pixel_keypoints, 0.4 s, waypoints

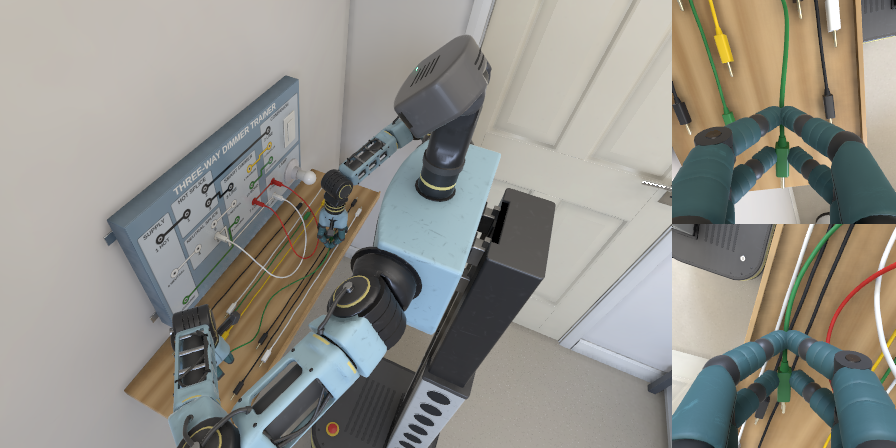R -15 49 1256, -8 70 71, -99 -13 2, 0, tips 19 -3 132, 19 7 132, -19 11 131, -19 -11 132. L -278 322 942, -5 59 81, 78 53 -34, 0, tips 19 3 132, 19 -8 132, -19 -13 131, -19 10 131. Base. Camera 1016, 5 -68 -74

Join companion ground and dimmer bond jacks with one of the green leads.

R490462424491508431482510422t500515492i500477487m500479490r500521490 L389574480403604495400591496t500486492i500523487m500519491r500481491
